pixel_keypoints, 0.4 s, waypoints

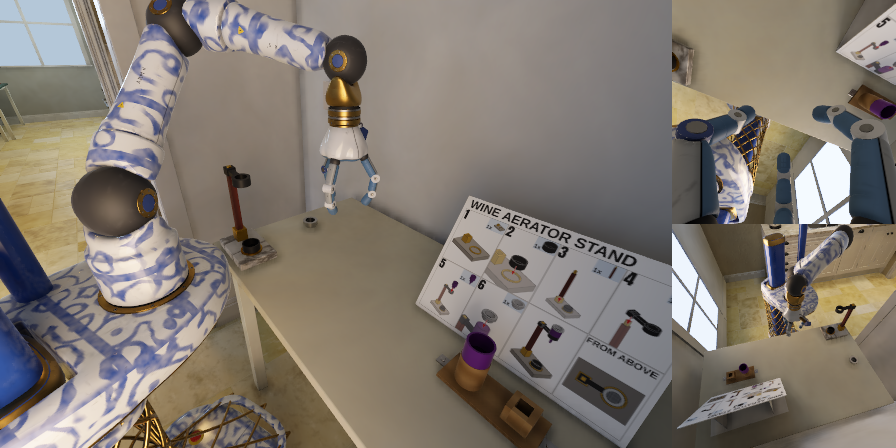R 16 -52 621, 0 88 47, 55 39 -74, 74, tips 0 -45 146, 38 23 147, -39 22 147. Base. Camera 562, 1 -87 -50

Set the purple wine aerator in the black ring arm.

R572435393547509414585544394t500500500i500500500m500500500 B500500500
